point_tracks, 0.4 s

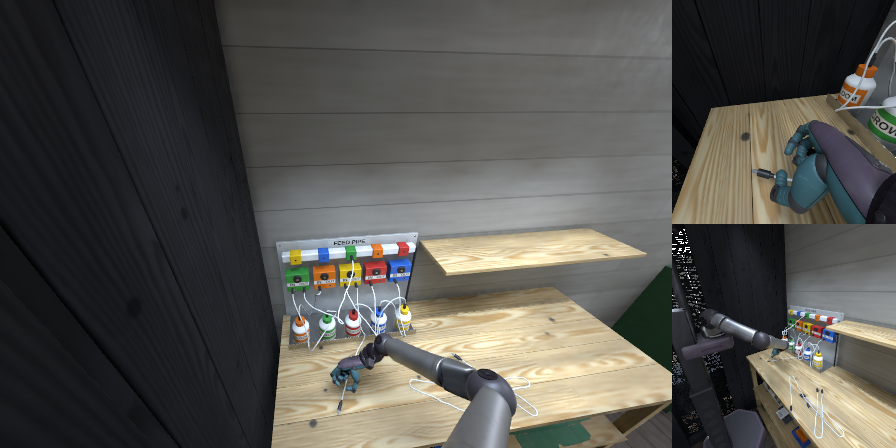R 25 623 845, -22 97 -5, -91 -19 36, 13, tips 17 27 106, 17 67 108, 6 44 74, -10 41 66, -21 39 60. Base. Camera 1008, 0 -88 -47
0: (348.6, 356.2, 0.851)
1: (345.7, 390.1, 0.839)
2: (337.6, 386.1, 0.851)
3: (0.017, 0.027, 0.106)
4: (0.017, 0.067, 0.108)
5: (0.006, 0.044, 0.074)
6: (-0.010, 0.041, 0.066)
7: (-0.021, 0.039, 0.060)
base: (0.000, 0.000, 0.000)

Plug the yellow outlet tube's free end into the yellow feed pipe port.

0: (346.2, 362.2, 0.857)
1: (344.7, 395.7, 0.847)
2: (336.3, 392.2, 0.857)
3: (0.017, 0.027, 0.107)
